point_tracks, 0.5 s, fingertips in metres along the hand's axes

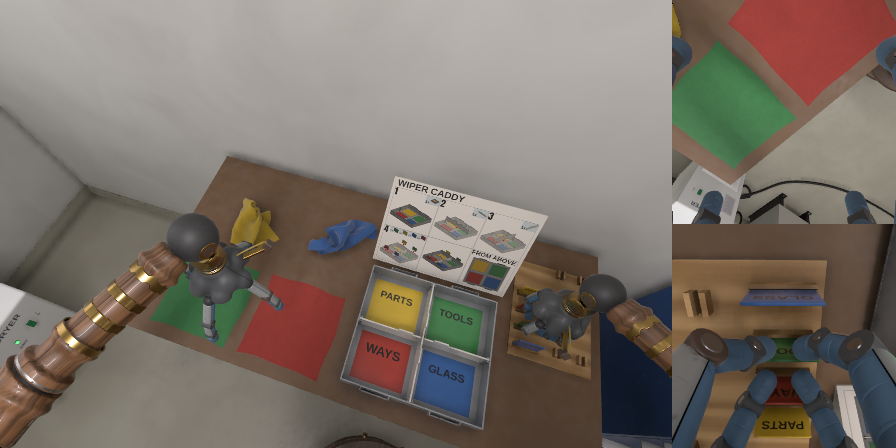R 565 281 1005, 0 48 88, -45 -79 43, 28, tips 0 -24 179, 24 0 179, 0 24 179, -23 0 179. L -238 157 838, -1 48 88, 95 27 -14, 195, tips 0 110 179, 110 0 179, 0 -110 179, -110 0 179. Base. Camera 1090, 0 -48 -88
0: (559.0, 311.8, 0.900)
1: (541.3, 330.5, 0.995)
2: (529.7, 315.2, 1.015)
3 thumb: (0.000, -0.024, 0.179)
4 index: (0.024, 0.000, 0.179)
5 middle: (0.000, 0.024, 0.179)
6 ring: (-0.023, 0.000, 0.179)
10: (219.7, 271.6, 0.733)
11: (276.3, 303.9, 0.823)
12: (192.7, 276.5, 0.853)
13 thumb: (0.000, 0.110, 0.179)
14 index: (0.110, 0.000, 0.179)
15 middle: (0.000, -0.110, 0.179)
16 ring: (-0.110, 0.000, 0.179)
base: (0.000, 0.000, 0.000)

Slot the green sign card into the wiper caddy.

0: (555.1, 314.2, 0.914)
1: (538.0, 332.4, 1.009)
2: (526.6, 317.3, 1.030)
6 ring: (-0.024, 0.000, 0.179)
10: (219.5, 271.6, 0.733)
11: (276.1, 303.9, 0.823)
12: (192.6, 276.5, 0.854)
